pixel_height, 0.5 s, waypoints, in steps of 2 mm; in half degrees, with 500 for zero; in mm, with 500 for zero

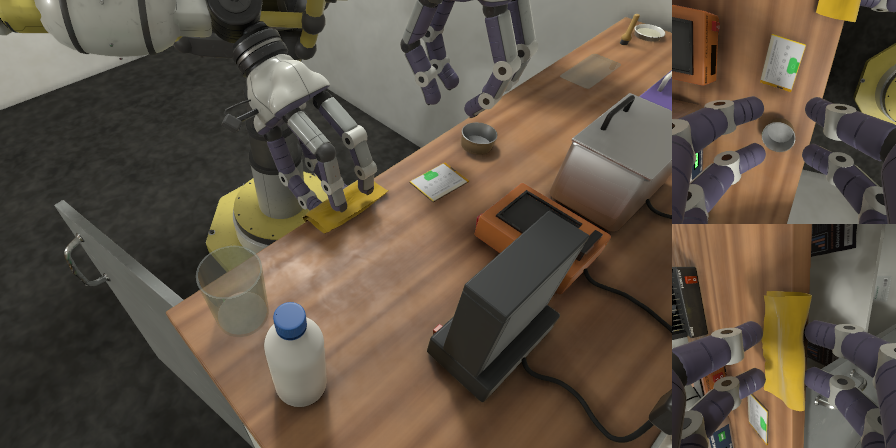R -1 548 549, 49 67 -56, -44 74 50, 45, tips 29 -35 234, 29 36 234, -29 36 234, -29 -35 234. L 195 414 648, 8 99 -7, -77 11 63, 44, tips 29 35 235, 29 -35 234, -29 -34 235, -29 35 235. Camera 1361, -1 75 66, 100 1 0

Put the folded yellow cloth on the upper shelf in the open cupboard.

R339181420498500497491t500503500i500495500m500495500r500504500 L461088473500500500501t500500500i500500500m500500499r500500499
